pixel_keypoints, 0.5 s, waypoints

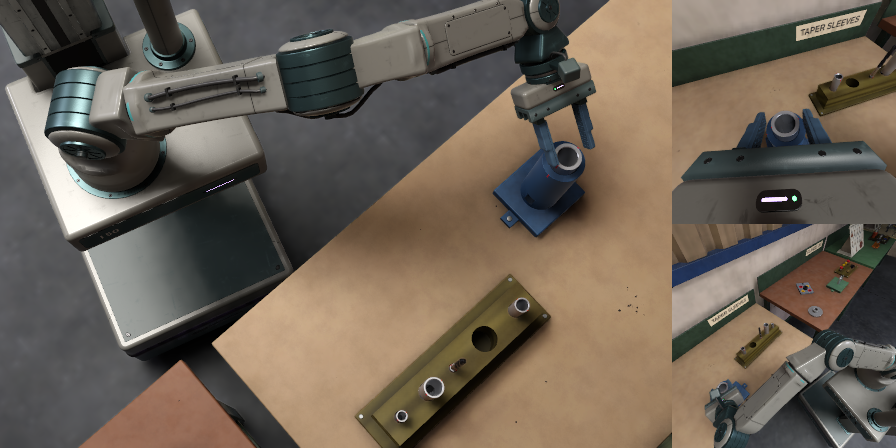R 357 -115 1336, 36 86 36, -89 43 -13, 53. Camera 1478, 1 -26 -97

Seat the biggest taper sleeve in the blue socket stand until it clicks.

R711277496744377495720395498
